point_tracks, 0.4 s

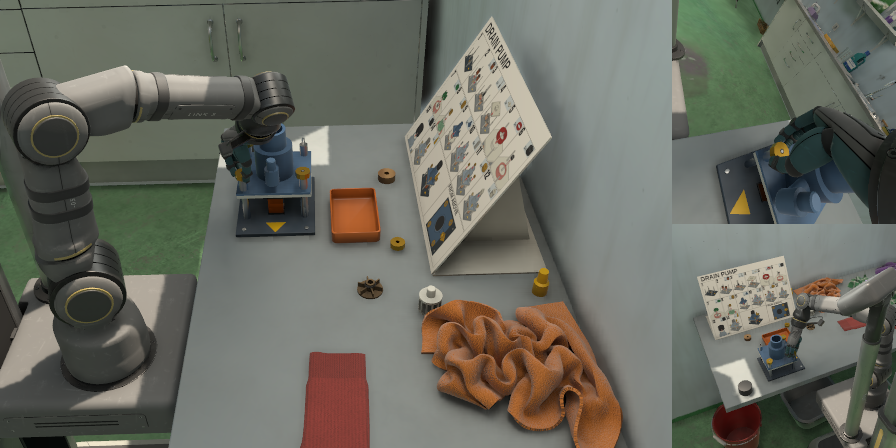R -164 -87 1217, 2 78 63, -57 -51 65, 17, tips 10 25 104, 18 52 104, 3 56 105. Base. Camera 809, -1 -77 -63
0: (231.8, 111.3, 1.142)
1: (244.4, 177.6, 1.205)
2: (234.2, 167.6, 1.229)
3: (0.010, 0.025, 0.104)
4: (0.018, 0.052, 0.104)
5: (0.003, 0.056, 0.105)
base: (0.000, 0.000, 0.000)

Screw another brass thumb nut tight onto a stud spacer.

0: (232.4, 110.5, 1.142)
1: (239.2, 175.0, 1.210)
2: (239.7, 168.3, 1.226)
3: (0.012, 0.038, 0.100)
4: (0.018, 0.045, 0.102)
5: (0.004, 0.050, 0.103)
